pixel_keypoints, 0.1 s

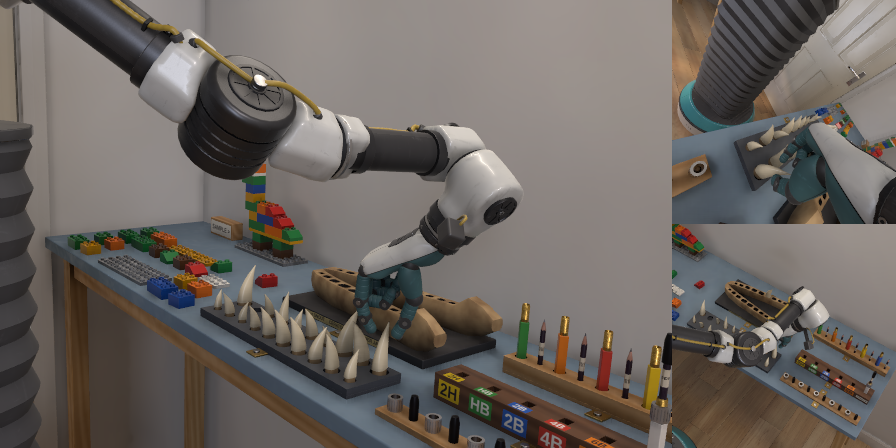R 63 133 963, -6 95 32, -94 -16 29, 9, tips 15 30 124, 15 64 125, 6 43 74, -10 40 66, -21 39 59. Base. Camera 1195, 4 -98 -20

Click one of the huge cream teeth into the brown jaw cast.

R554539504555670504537665502t500500500i501499500m500500500r500500500l500500500 B500500500
